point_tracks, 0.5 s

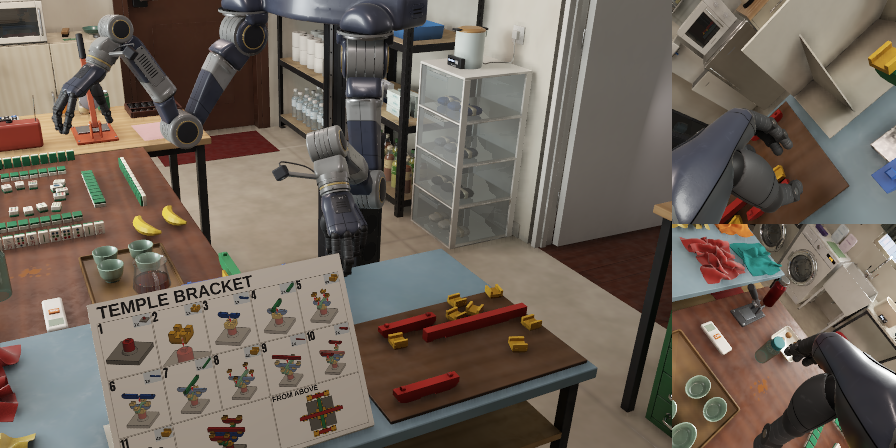R -595 -240 1724, -1 91 42, -68 30 -67, 96, tips 15 -12 123, 21 106 124, 4 106 125, -13 107 122, -28 104 102. L 1 79 1404, 0 91 41, -30 -39 87, 39, tips 15 -20 124, 24 -73 125, 6 -74 125, -10 -40 66, -21 -38 59. Base. Camera 837, 1 -91 -42
0: (79.3, 72.8, 1.673)
1: (107.8, 117.8, 1.762)
2: (63.6, 128.0, 1.685)
3: (0.015, -0.012, 0.123)
4: (0.021, 0.106, 0.124)
5: (0.004, 0.106, 0.125)
6: (-0.013, 0.107, 0.122)
7: (-0.028, 0.104, 0.102)
10: (335.6, 206.7, 1.355)
11: (330.9, 257.0, 1.429)
12: (339.9, 270.3, 1.378)
13: (0.015, -0.020, 0.124)
14: (0.024, -0.073, 0.125)
15: (0.006, -0.074, 0.125)
16: (-0.010, -0.040, 0.066)
17: (-0.021, -0.038, 0.059)
base: (0.000, 0.000, 0.000)

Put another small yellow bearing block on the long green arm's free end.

0: (79.3, 72.8, 1.673)
1: (107.9, 117.7, 1.762)
2: (63.7, 127.9, 1.685)
10: (395.1, 218.6, 1.393)
11: (388.4, 266.6, 1.468)
12: (396.9, 280.3, 1.416)
16: (-0.010, -0.040, 0.065)
17: (-0.021, -0.039, 0.059)
